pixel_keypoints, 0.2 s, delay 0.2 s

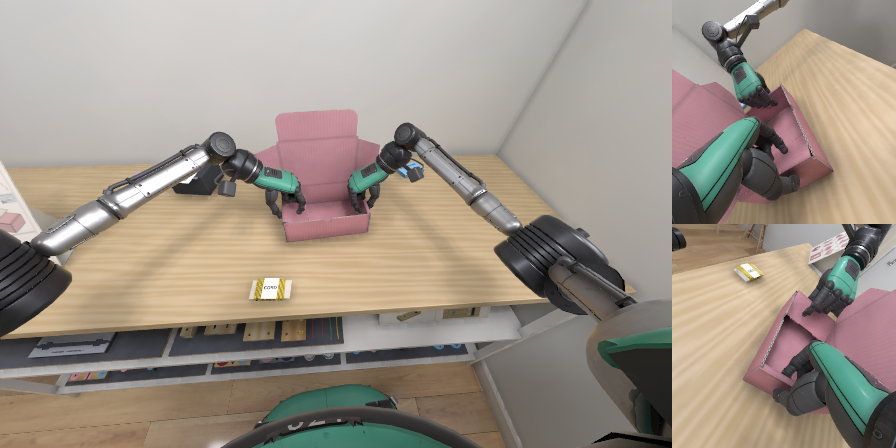R 73 -43 637, 3 67 75, -99 10 -6, 0, tips 15 33 124, 17 51 123, 7 45 62, -10 43 56, -22 42 51. L -118 -32 593, 7 65 75, -98 21 -8, 23, tips 15 -17 124, 16 -66 124, 6 -44 66, -10 -40 59, -21 -39 53. Base. Head -8 43. Camera 487, 1 -67 -74

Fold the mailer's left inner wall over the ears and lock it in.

R526429517526479513522481514t504532486i504478488m500499501r500500500l500500500 L448428516451484513459482512t503460487i503523492m500499497r499498498l500498498 B500500500 E500500
